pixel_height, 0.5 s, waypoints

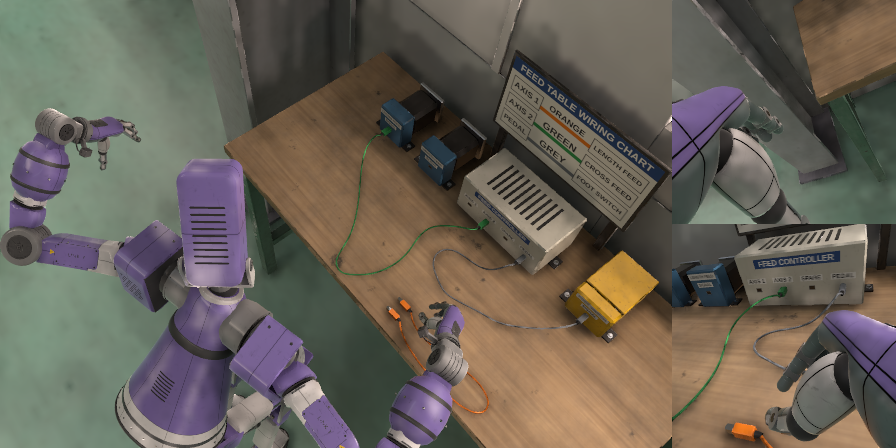R 222 1466 600, -44 72 54, 78 0 63, 8, tips 15 30 124, 15 64 126, 6 43 74, -10 40 66. L -579 1343 1004, 0 100 0, -61 0 -79, 96, tips 15 12 123, 21 -106 124, 4 -106 125, -13 -107 122. Base. Camera 1565, 0 86 50, 100 1 0

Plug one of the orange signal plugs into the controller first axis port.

R410305043500499500500t500500500i500500500m500500500r500500499 L119151222 B500500500
